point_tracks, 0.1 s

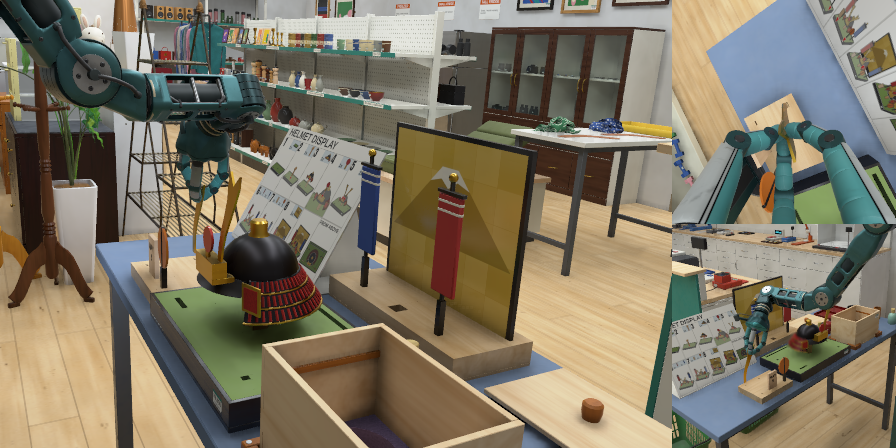R -260 -58 1235, -21 79 57, 82 46 -34, 0, tips 0 -6 151, 9 5 152, -6 3 151. Base. Camera 1208, 5 -96 -26
0: (203.6, 137.1, 1.167)
1: (193.5, 190.0, 1.239)
2: (201.4, 194.7, 1.232)
3: (0.000, -0.006, 0.151)
4: (0.009, 0.005, 0.152)
5: (-0.006, 0.003, 0.151)
base: (0.000, 0.000, 0.000)

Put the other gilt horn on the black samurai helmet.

0: (196.2, 136.0, 1.151)
1: (187.1, 184.9, 1.235)
2: (207.7, 194.8, 1.220)
3: (0.000, 0.017, 0.136)
4: (-0.022, -0.013, 0.127)
5: (0.022, -0.012, 0.127)
